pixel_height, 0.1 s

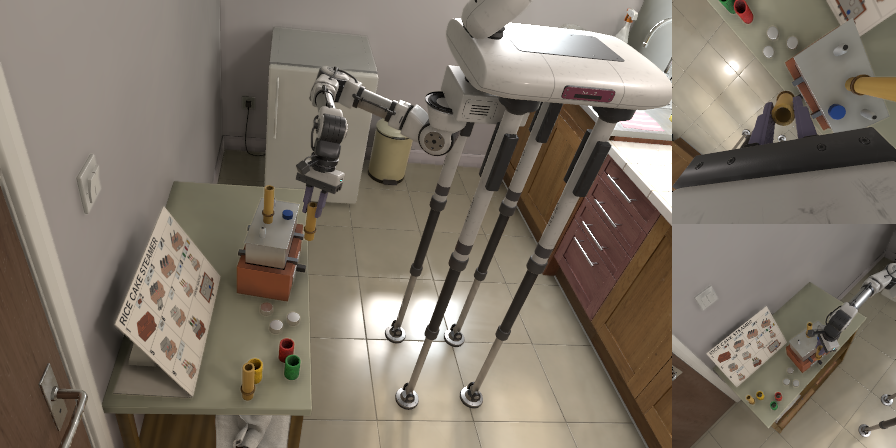R 37 826 1076, -12 96 -24, -91 -1 42, 26. Base. Camera 1113, 8 62 78, 99 -12 0

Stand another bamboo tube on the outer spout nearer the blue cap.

R299188315500501499497 B500500500
